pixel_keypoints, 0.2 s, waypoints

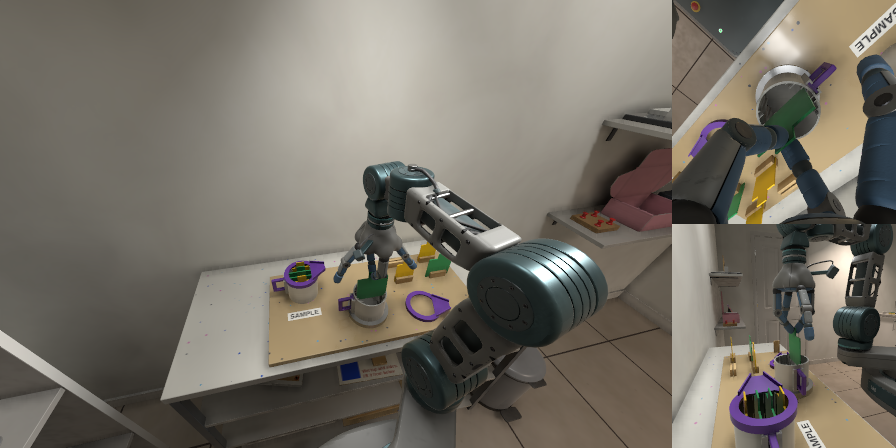R 99 126 632, 0 81 58, -20 -57 80, 0, tips 0 -7 156, 97 0 156, 0 9 157, -109 0 151. Camera 1522, 0 -81 -58

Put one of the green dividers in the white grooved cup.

R540531525t500513492i500500500m500480486r500500500
